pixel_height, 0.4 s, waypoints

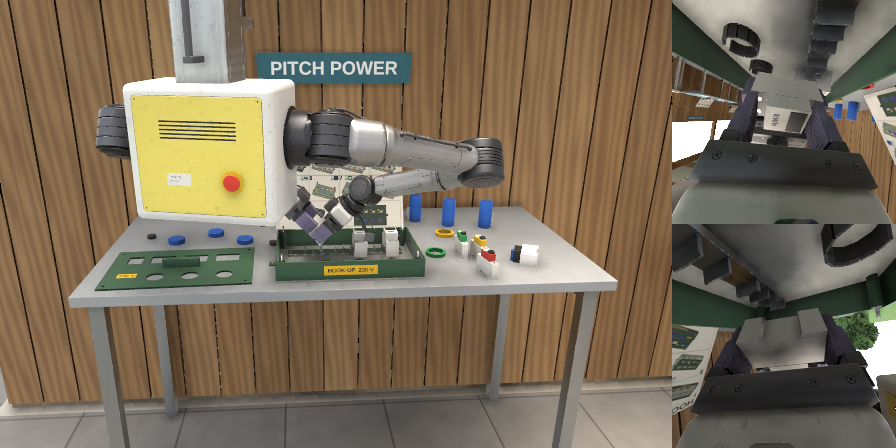R -38 523 1446, -69 71 12, -18 0 -98, 80. L -63 498 1449, 70 71 -13, 18 1 98, 60. Base. Camera 614, 0 33 94, 100 0 0

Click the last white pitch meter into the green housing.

R321230091500500500490 L312221116500500500458 B500500500
